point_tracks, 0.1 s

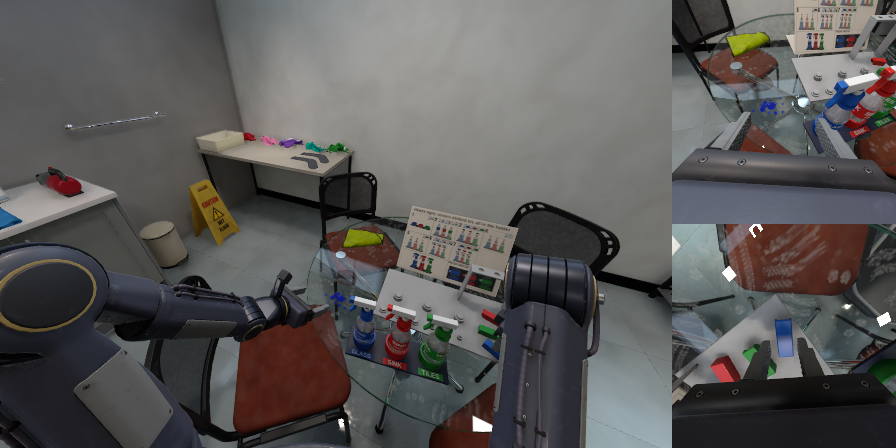R 505 368 690, 0 82 57, -83 32 -45, 35. L -67 219 653, 55 10 83, 75 38 -54, 86. Base. Camera 758, 0 -82 -57
0: (517.4, 320.5, 0.621)
1: (503.5, 337.7, 0.702)
2: (494.6, 347.7, 0.678)
10: (281.1, 306.9, 0.554)
11: (325.1, 308.8, 0.625)
12: (299.9, 288.4, 0.682)
base: (0.000, 0.000, 0.000)

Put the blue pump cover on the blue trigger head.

0: (516.3, 321.3, 0.624)
1: (502.6, 338.5, 0.705)
2: (493.7, 348.3, 0.681)
